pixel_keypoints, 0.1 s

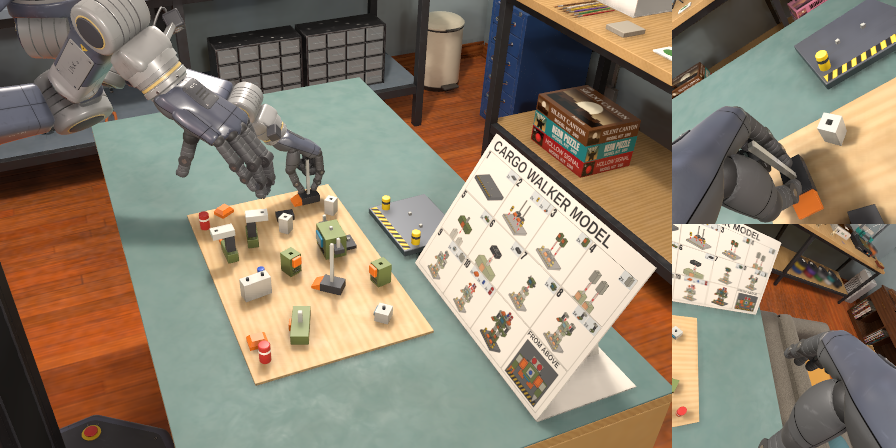R -146 -65 951, 0 81 58, 97 14 -20, 96, tips 15 -12 123, 21 106 124, 4 106 125, -13 107 122, -28 104 102. L -63 -83 1606, 7 89 45, -93 23 -30, 5, tips 15 -32 123, 16 -61 125, 6 -44 73, -10 -40 65, -22 -39 59. Base. Camera 914, -1 -81 -59

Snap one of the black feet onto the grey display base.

R379300500 L466367501467445502474442501t500500500i500501500m500500500r500500500l500500500 B500500500
